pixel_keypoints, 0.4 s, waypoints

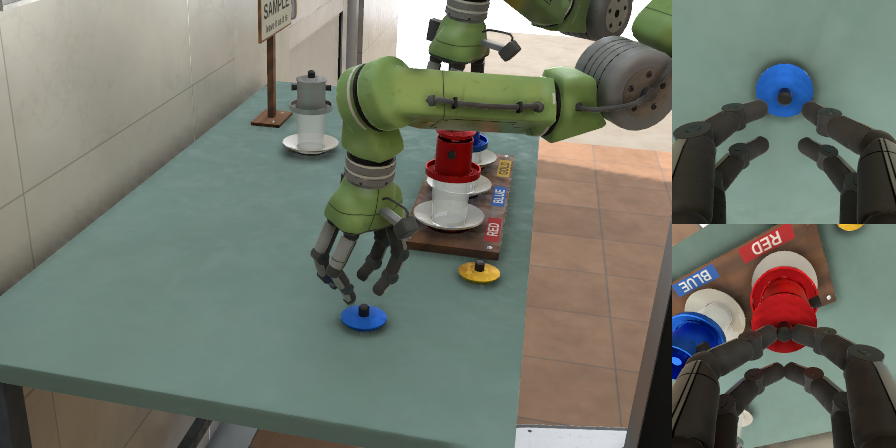R 166 -163 1252, -11 87 48, -59 33 -74, 9, tips 18 -12 146, 18 13 145, -18 6 144, -18 -7 144. L 27 74 1060, -8 86 50, -85 21 -49, 27, tips 18 22 146, 18 -21 146, -18 -21 146, -18 21 146. Base. Camera 557, 2 -91 -42

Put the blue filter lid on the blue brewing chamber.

R623230503611344500605347505t500506498i500491497m500497499r500503499 L529487508502614508536599509t500500500i500499500m500500500r500499500 B500500500
